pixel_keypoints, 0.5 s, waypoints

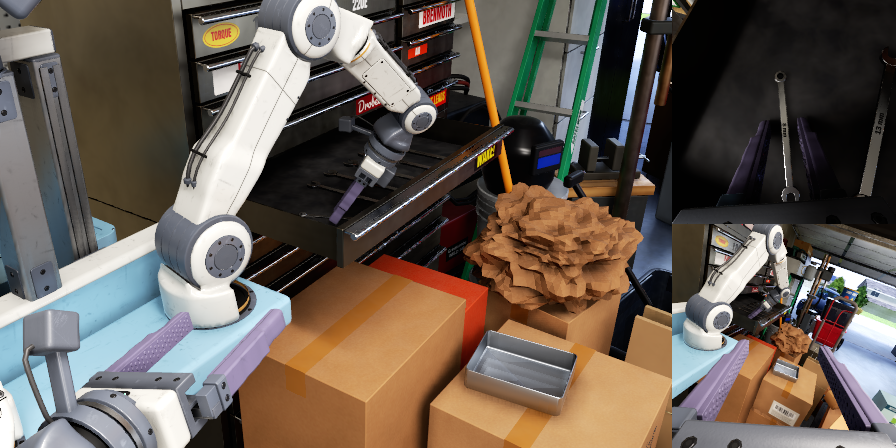R -92 84 547, 36 -36 86, 91 -8 -41, 80. L 4 -22 1241, -52 71 48, 21 -44 87, 30. Camera 1662, -1 -89 -45

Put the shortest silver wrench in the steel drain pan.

R298781500 L536409500502477490501485511
